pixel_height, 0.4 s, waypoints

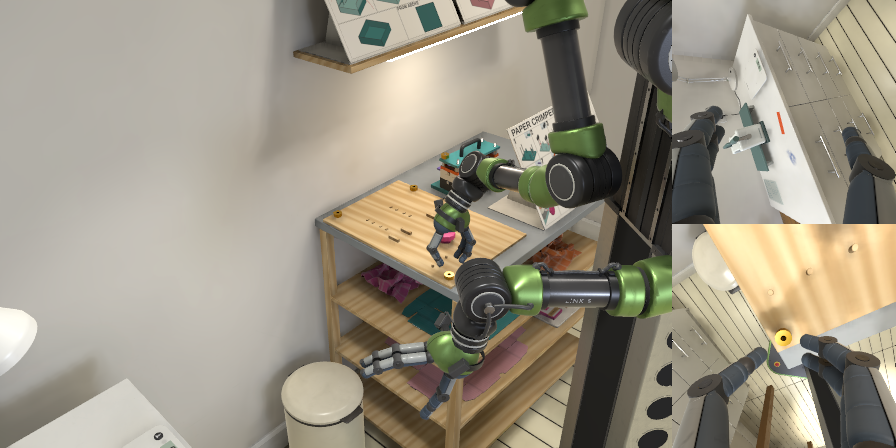R 231 924 1314, 0 100 0, 93 0 37, 36, tips 0 -27 146, 12 26 146, -12 27 147. L 60 798 765, -76 65 -1, 64 76 1, 126, tips 0 75 145, 12 -74 147, -12 -74 147. Base. Camera 996, -3 52 85, 100 6 0

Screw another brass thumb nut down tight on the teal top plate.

R448272027499499501501t500499499i500500500m500500500 L398388198i500500500m500500500 B500500500
